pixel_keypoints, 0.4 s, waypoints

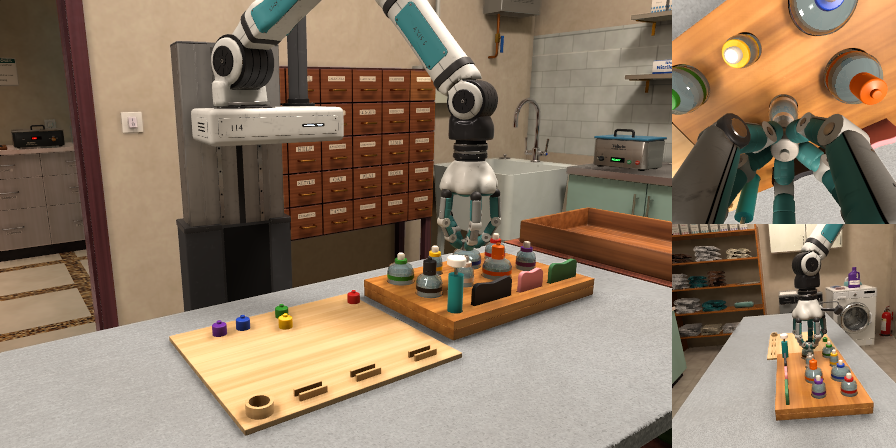R 241 30 1009, 1 97 22, 62 17 -76, 19, tips 0 -15 146, 16 -5 146, 11 15 146, -11 15 147, -17 -5 146. Base. Camera 382, -1 -97 -23

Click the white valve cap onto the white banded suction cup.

R631434502623526497633530508t500510495i488504493m493491494r509487492l509503495 B500500500
